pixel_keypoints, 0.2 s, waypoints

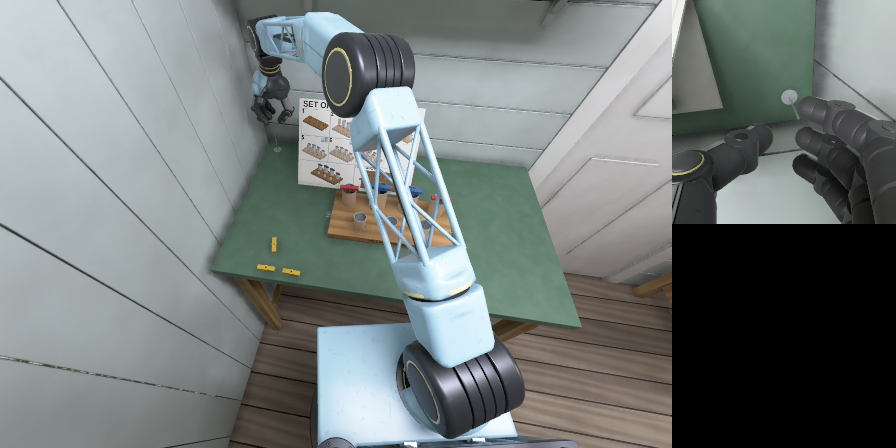R -219 -386 978, -12 43 90, -95 -30 2, 20, tips 0 -22 176, 30 21 178, 0 21 179, -30 20 178. Base. Camera 745, 0 -58 -82

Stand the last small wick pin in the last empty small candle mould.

R433295536440340533432336531t500500500i500500500m500500500r500500500 B500500500
